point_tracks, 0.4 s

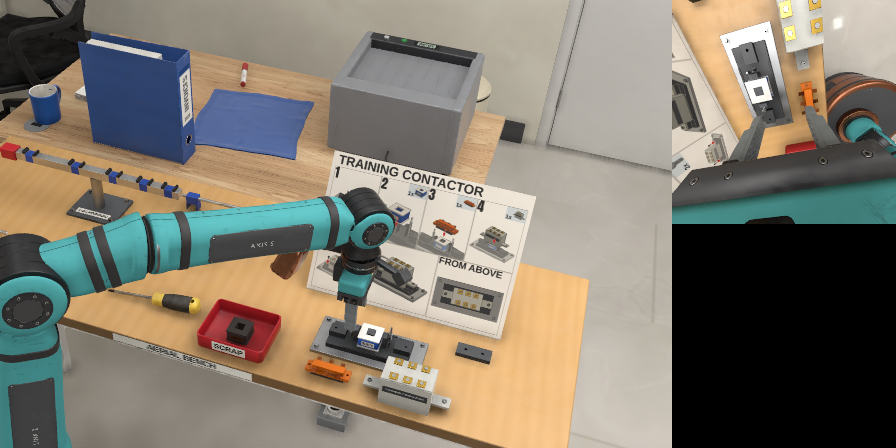R 37 163 1540, -5 77 63, -31 59 -75, 58. Camera 1230, 6 -78 -63
0: (359.3, 262.9, 1.464)
1: (360.8, 297.2, 1.569)
2: (348.5, 325.0, 1.511)

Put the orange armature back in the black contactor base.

0: (332.9, 297.8, 1.467)
1: (336.0, 329.9, 1.571)
2: (322.8, 358.8, 1.513)
